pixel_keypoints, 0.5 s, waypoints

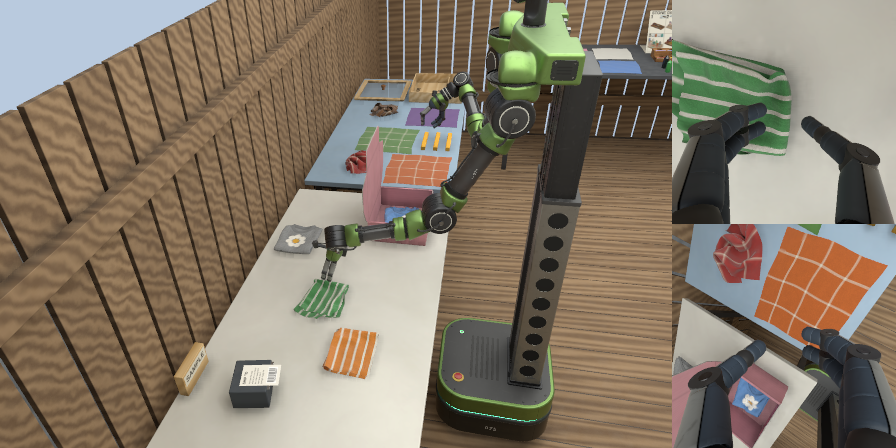R 428 -465 2412, -28 68 68, 93 1 37, 40, tips 0 -29 146, 12 28 146, -12 28 147. L -24 178 1926, -19 77 61, 27 -56 78, 38, tips 0 28 145, 12 -27 147, -12 -28 146. Base. Camera 1299, -7 -82 -56

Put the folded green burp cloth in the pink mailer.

R602316500587348501596349499t500500500i500500500m500500500 L498551515496580512491592517t500499500i500501500m500502501 B500500500
